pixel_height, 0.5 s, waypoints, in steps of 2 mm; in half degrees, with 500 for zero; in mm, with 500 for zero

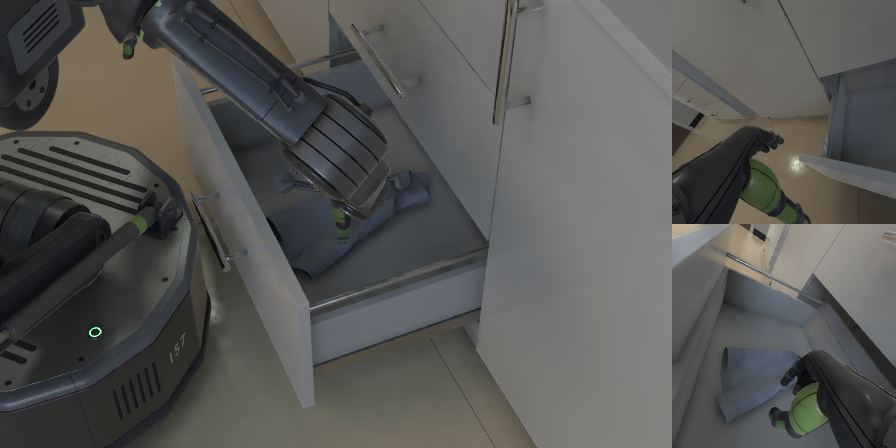R -8 1226 1142, -9 99 6, 12 -5 99, 20, tips 15 23 124, 15 72 125, 6 44 75, -10 40 66, -21 39 60. L -298 1026 1359, 0 100 0, -41 0 -91, 96, tips 15 12 123, 21 -106 124, 4 -106 125, -13 -107 122, -28 -104 102. Camera 1420, -1 73 68, 100 2 0

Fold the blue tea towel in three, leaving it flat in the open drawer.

R311234083494435513501t500500500i500500500m500500500r500500500l501500500 L148028197500500500500
